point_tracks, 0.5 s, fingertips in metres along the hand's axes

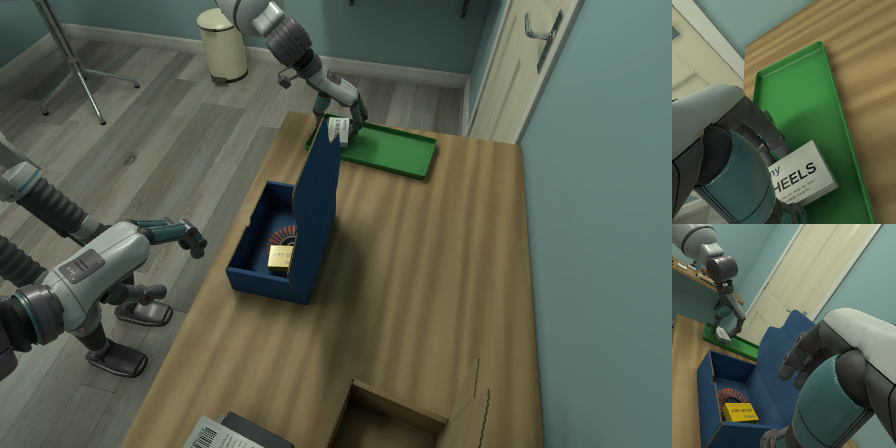R -240 64 602, 32 24 92, 56 -83 2, 59, tips 21 18 153, 30 98 154, 6 98 155. L 8 -250 1091, 0 62 78, -100 -5 5, 51, tips 21 -21 153, 30 -92 155, 6 -92 155. Base. Camera 1529, 0 -63 -78
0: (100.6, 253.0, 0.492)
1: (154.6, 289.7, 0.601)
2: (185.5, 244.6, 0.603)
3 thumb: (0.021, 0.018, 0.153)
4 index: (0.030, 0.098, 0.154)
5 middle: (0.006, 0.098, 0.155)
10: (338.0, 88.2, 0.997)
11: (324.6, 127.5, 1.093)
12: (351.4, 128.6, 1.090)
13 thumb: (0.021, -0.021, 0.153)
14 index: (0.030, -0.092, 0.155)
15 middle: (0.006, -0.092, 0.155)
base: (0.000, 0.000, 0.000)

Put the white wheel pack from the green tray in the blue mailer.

0: (100.2, 253.0, 0.492)
1: (154.2, 289.8, 0.601)
2: (185.2, 244.5, 0.602)
5 middle: (0.006, 0.098, 0.154)
10: (338.1, 74.6, 0.969)
11: (327.3, 116.4, 1.064)
12: (348.7, 117.2, 1.061)
13 thumb: (0.022, -0.031, 0.152)
14 index: (0.030, -0.085, 0.154)
15 middle: (0.006, -0.088, 0.154)
